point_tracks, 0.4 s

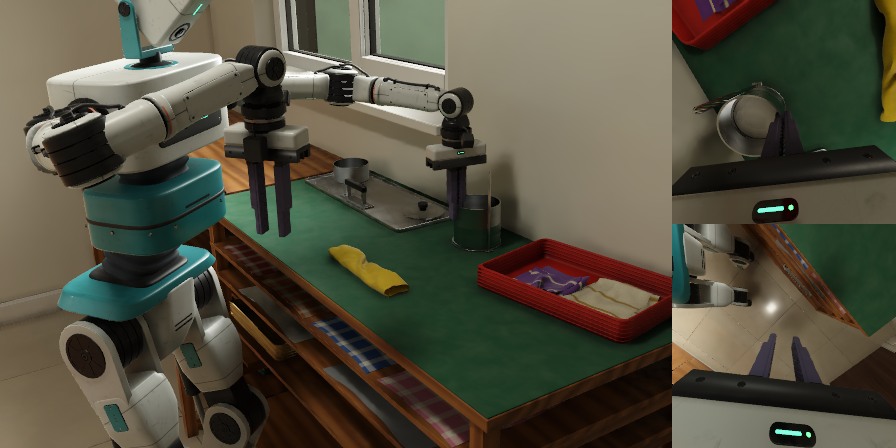R -102 4 1248, 5 93 35, 91 11 -40, 29. L 278 -24 1776, 6 93 35, -95 15 -26, 4. Base. Camera 702, -5 -93 -35
0: (266.6, 154.5, 1.206)
1: (259.3, 224.1, 1.258)
2: (285.9, 227.3, 1.238)
10: (455.1, 162.7, 1.733)
11: (450.5, 213.3, 1.773)
12: (459.8, 211.8, 1.779)
base: (0.000, 0.000, 0.000)

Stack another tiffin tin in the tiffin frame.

0: (266.7, 154.5, 1.206)
1: (259.3, 224.1, 1.258)
2: (285.9, 227.3, 1.238)
10: (455.1, 163.1, 1.734)
11: (447.4, 214.2, 1.771)
12: (462.9, 211.6, 1.781)
